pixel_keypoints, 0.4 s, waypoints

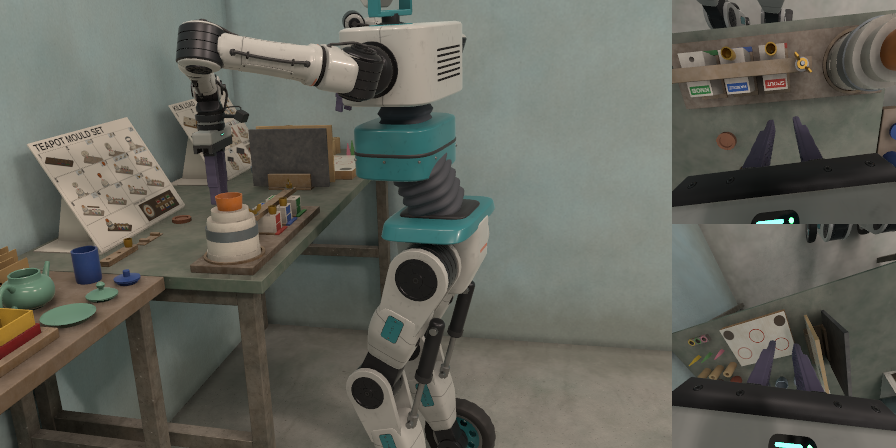R 24 -367 2128, -10 90 41, -66 25 -71, 31. L -281 -65 1638, 6 96 29, -21 30 -93, 34. Base. Camera 496, -6 -96 -29

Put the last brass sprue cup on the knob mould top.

R511267500 L314403477316482476326473477 B500500500
